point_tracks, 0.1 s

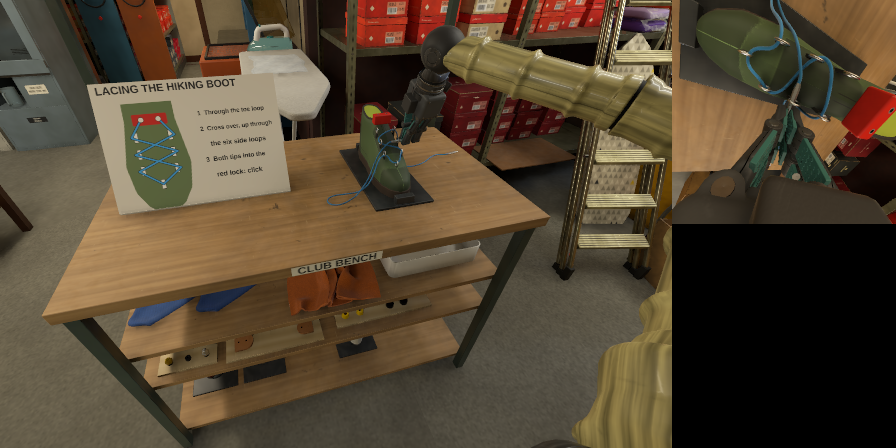R 197 -233 831, -9 52 85, -36 -81 46, 2. Camera 471, 0 -77 -63
0: (424.0, 96.4, 0.729)
1: (411.2, 138.2, 0.826)
2: (407.3, 132.6, 0.836)

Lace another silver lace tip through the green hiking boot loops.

0: (424.0, 95.9, 0.729)
1: (411.4, 137.5, 0.826)
2: (407.8, 132.4, 0.835)
